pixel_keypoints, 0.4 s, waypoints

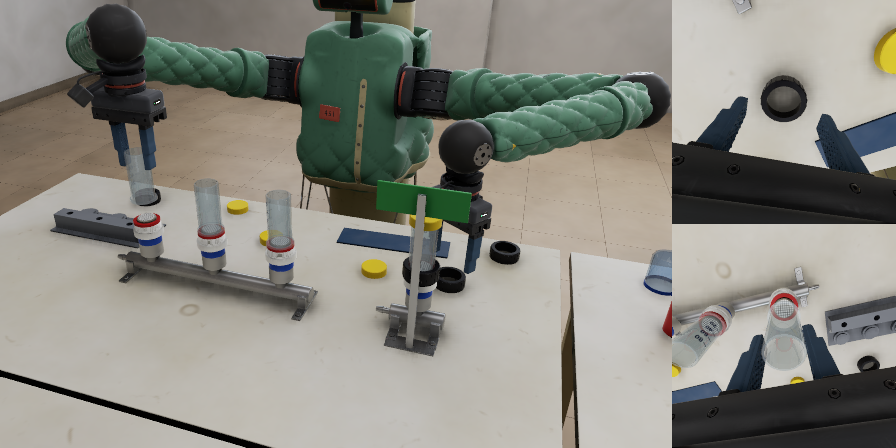R -340 -110 995, -1 88 48, -95 -16 28, 39. L 210 57 1052, -1 88 47, -59 -39 71, 75. Base. Camera 612, 1 -88 -48

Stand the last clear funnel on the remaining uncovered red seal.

R292313507315418508291412505 L620467509595539508633573508 B500500500
